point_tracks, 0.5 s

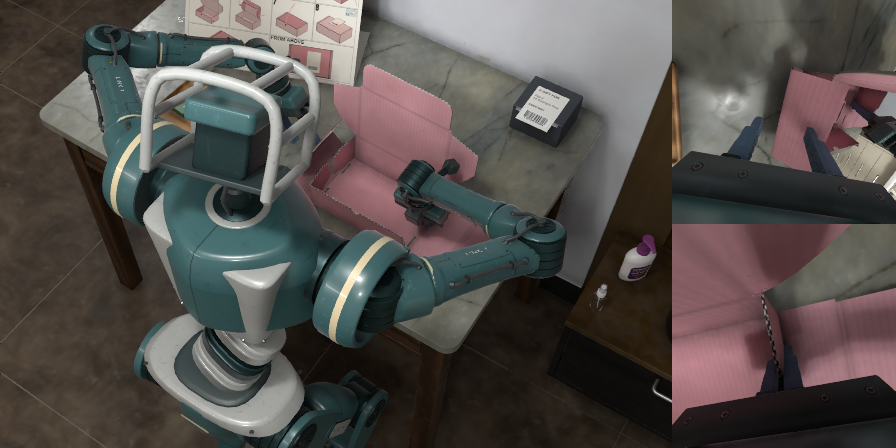R 193 -10 1905, 19 35 92, 81 46 -35, 3. L -69 -184 1941, 41 74 53, 70 12 -71, 58. Base. Camera 1569, -1 -58 -82
0: (421.0, 196.6, 1.796)
1: (422.5, 215.7, 1.909)
2: (431.7, 220.8, 1.901)
10: (277.5, 90.8, 1.877)
11: (315.0, 137.7, 1.914)
12: (290.5, 135.7, 1.968)
base: (0.000, 0.000, 0.000)

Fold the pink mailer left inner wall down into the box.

0: (420.3, 198.6, 1.802)
1: (421.1, 218.0, 1.916)
2: (430.8, 223.1, 1.907)
10: (298.9, 101.8, 1.859)
11: (333.3, 148.5, 1.902)
12: (314.2, 146.8, 1.944)
